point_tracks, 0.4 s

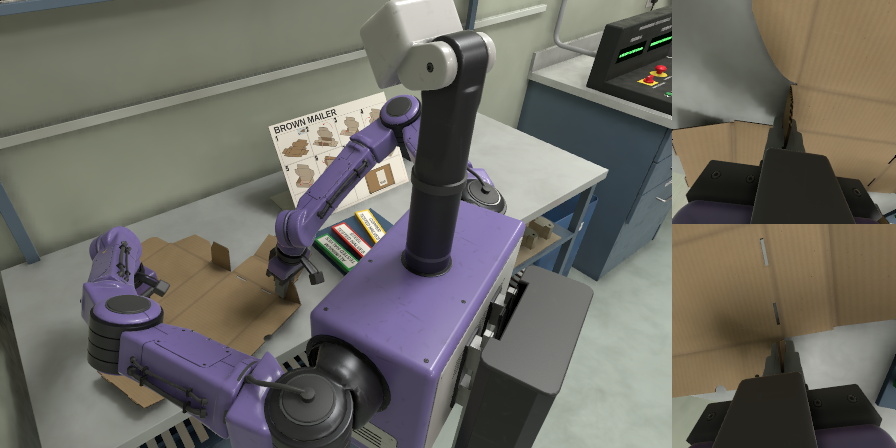R -127 156 1141, -21 71 68, 57 -48 67, 7. L -424 214 1070, 5 78 62, 56 -54 63, 7. Base. Camera 856, -1 -79 -61
0: (289.1, 255.2, 1.060)
1: (278.4, 291.3, 1.132)
2: (285.5, 285.0, 1.150)
10: (129.4, 280.3, 0.996)
11: (151.3, 314.3, 1.078)
12: (141.7, 322.1, 1.062)
base: (0.000, 0.000, 0.000)

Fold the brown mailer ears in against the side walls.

0: (270.4, 244.8, 1.081)
1: (274.7, 287.6, 1.139)
2: (280.2, 283.0, 1.152)
10: (129.0, 280.3, 0.996)
11: (149.9, 315.2, 1.076)
12: (142.5, 321.2, 1.064)
